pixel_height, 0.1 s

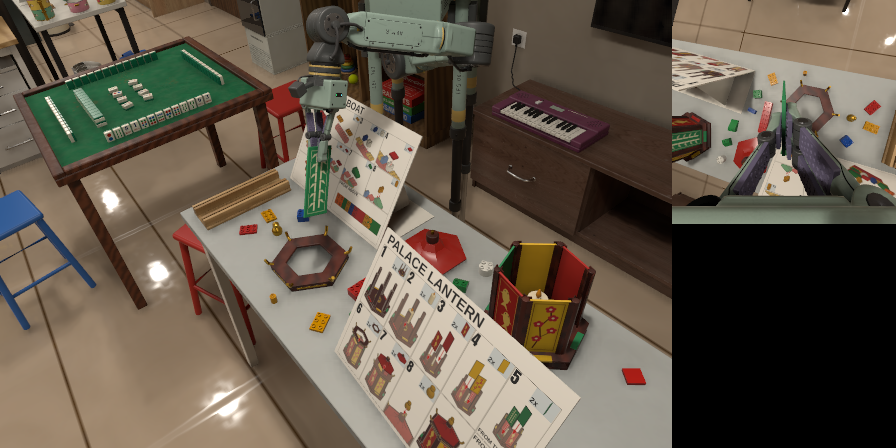R -99 571 892, -18 90 -40, -75 14 64, 3. Base. Camera 891, -7 65 76, 99 11 0

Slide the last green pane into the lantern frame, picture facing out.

R345144337499495496497 B500500500
